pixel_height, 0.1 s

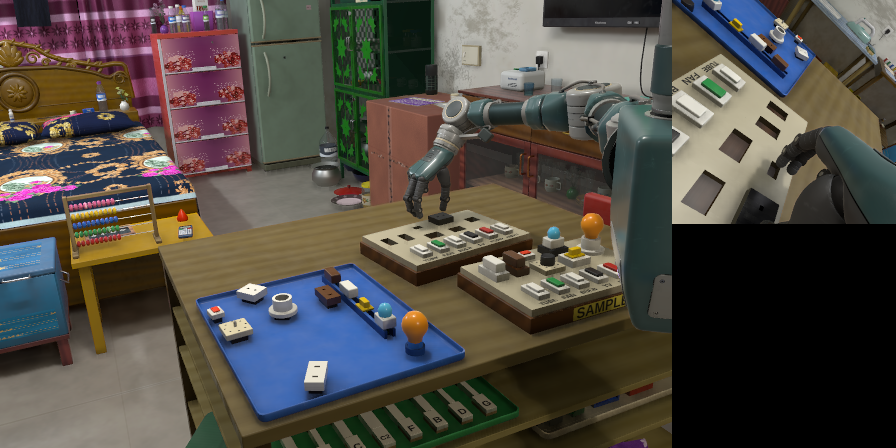R 189 448 1351, 0 100 0, -88 0 -48, 56, tips 15 11 124, 24 82 126, 7 82 126, -10 41 63, -21 40 56. Base. Camera 528, -2 33 94, 100 6 0

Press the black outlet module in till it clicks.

R425213069500500500501t500499500i500500500m500501500r500500502l500500502 B500500500
